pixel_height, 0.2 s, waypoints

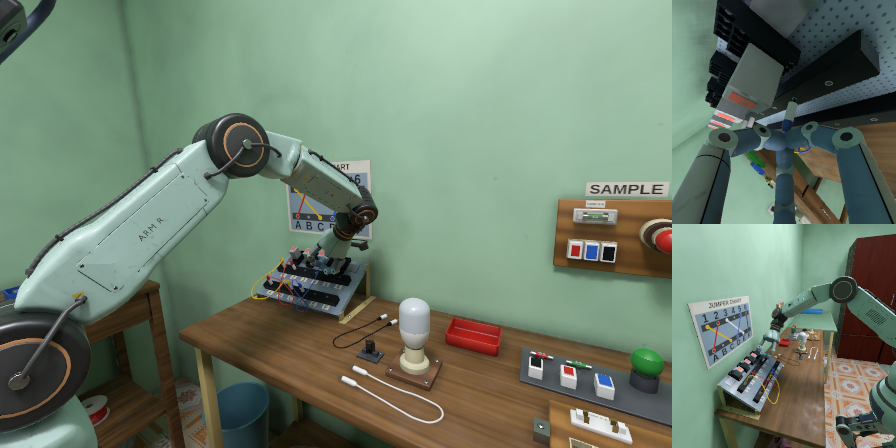R -62 290 867, -47 75 47, -32 36 -88, 0, tips 0 -5 133, 7 4 134, -5 4 134. Base. Camera 418, -1 19 98, 100 5 0

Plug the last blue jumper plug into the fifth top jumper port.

R319265128500500500526t500520482i472484469m526484469 B500500500
